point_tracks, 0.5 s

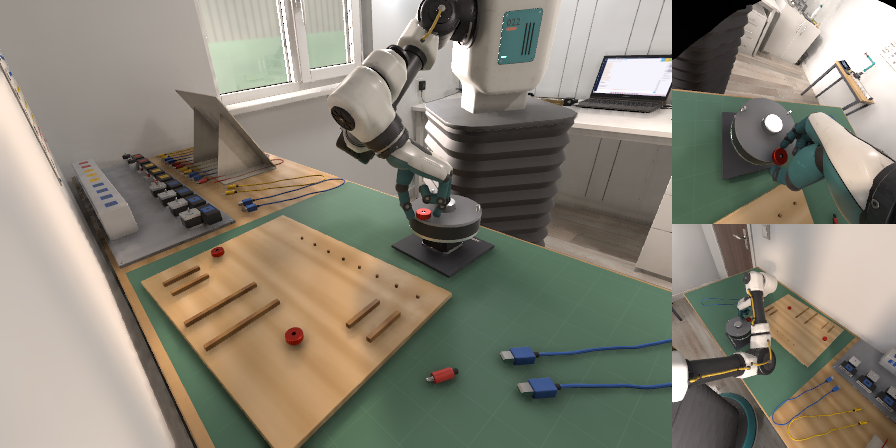R 154 -23 601, 9 87 48, 100 -8 -5, 17, tips 15 24 125, 15 70 126, 6 43 74, -10 40 66, -21 39 59. Base. Camera 387, -9 -87 -48
0: (425.0, 142.4, 0.544)
1: (412.1, 210.8, 0.602)
2: (433.6, 209.0, 0.600)
3: (0.015, 0.024, 0.125)
4: (0.015, 0.070, 0.126)
5: (0.006, 0.043, 0.074)
6: (-0.010, 0.040, 0.066)
7: (-0.021, 0.039, 0.059)
base: (0.000, 0.000, 0.000)

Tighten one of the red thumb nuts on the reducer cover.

0: (425.5, 143.0, 0.543)
1: (417.4, 209.7, 0.605)
2: (428.9, 211.0, 0.597)
3: (0.015, 0.033, 0.123)
4: (0.015, 0.061, 0.124)
6: (-0.010, 0.040, 0.065)
